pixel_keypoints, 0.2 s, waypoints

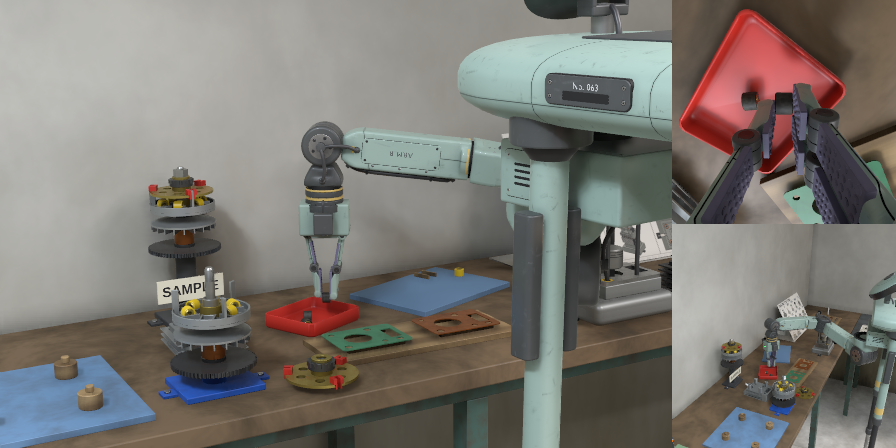R -17 106 1911, 2 98 21, 100 -1 -6, 13. Base. Camera 1377, -3 -98 -21

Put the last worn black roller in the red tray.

R480487504474589504490589504 B500500500
